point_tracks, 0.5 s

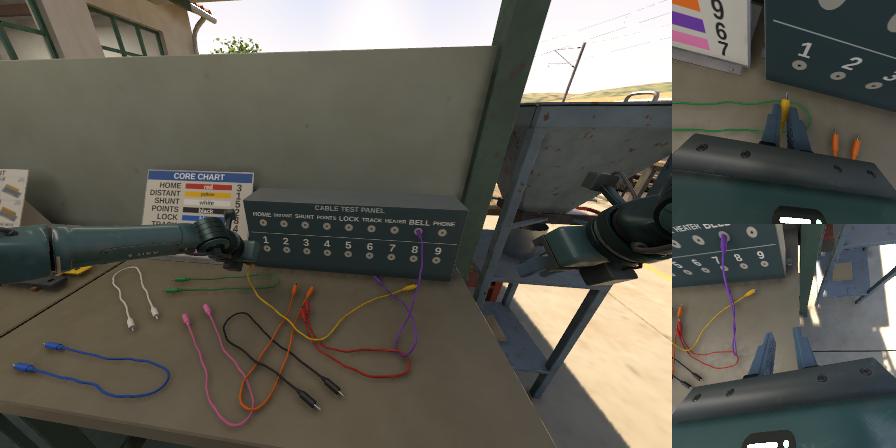R 336 77 395, -3 46 89, 100 -3 4, 26. L -237 105 663, 7 39 92, 99 5 -9, 10. Base. Camera 465, 0 -90 -43
0: (611.0, 240.1, 0.289)
1: (521.9, 269.1, 0.394)
2: (548.0, 268.1, 0.396)
10: (230.6, 247.8, 0.552)
11: (256.1, 260.5, 0.661)
12: (245.8, 259.9, 0.664)
base: (0.000, 0.000, 0.000)

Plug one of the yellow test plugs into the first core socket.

0: (611.0, 240.1, 0.289)
1: (521.8, 269.1, 0.394)
2: (547.9, 268.2, 0.396)
10: (235.2, 244.9, 0.565)
11: (258.4, 257.8, 0.674)
12: (251.7, 257.3, 0.676)
